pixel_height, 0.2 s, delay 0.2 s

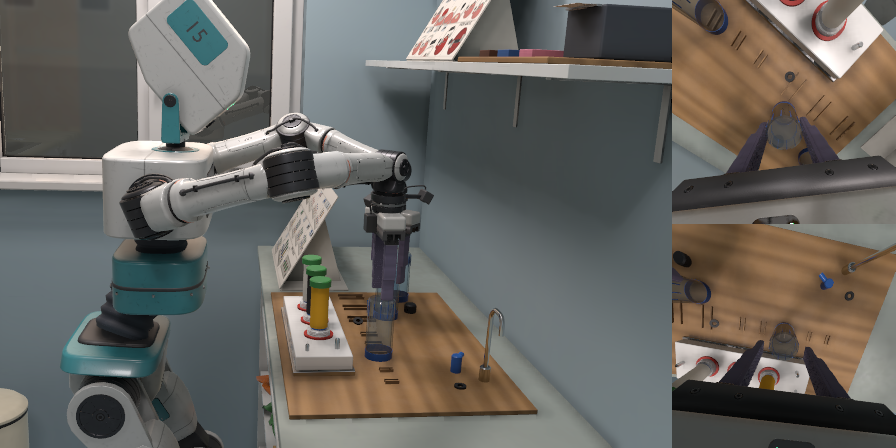R 118 457 1467, 0 100 0, 17 0 -98, 72. L 151 502 1719, 0 100 0, -82 0 57, 57. Base. Camera 619, 1 22 98, 100 -5 0

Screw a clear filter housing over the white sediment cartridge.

L384250179500498500492 B500500500
